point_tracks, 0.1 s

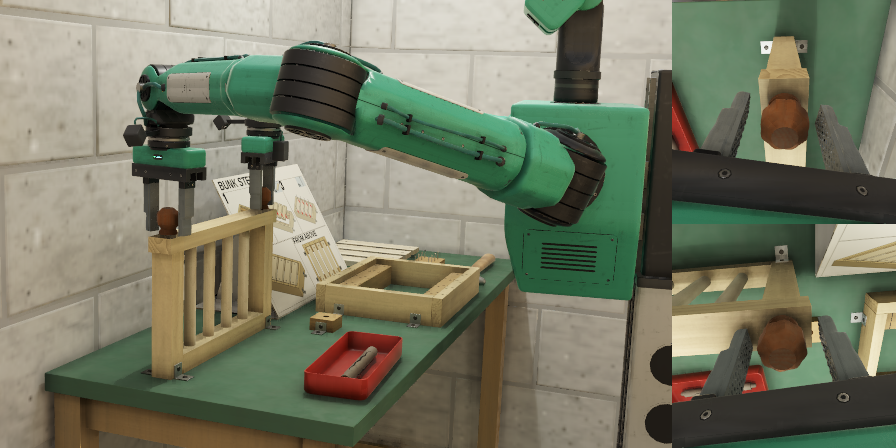R -138 -44 1731, -4 99 16, 27 -15 95, 56. L -257 2 1425, -3 99 16, -84 -12 53, 56. Camera 475, 3 -99 -16
0: (262.5, 135.1, 1.712)
1: (254.0, 202.1, 1.695)
2: (267.9, 197.2, 1.767)
10: (168.0, 146.3, 1.406)
11: (149.4, 221.6, 1.445)
12: (186.2, 227.4, 1.405)

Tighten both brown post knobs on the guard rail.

0: (262.1, 135.4, 1.712)
1: (264.7, 202.7, 1.695)
2: (257.1, 197.1, 1.767)
10: (167.7, 146.1, 1.406)
11: (142.8, 223.2, 1.427)
12: (191.7, 225.2, 1.424)
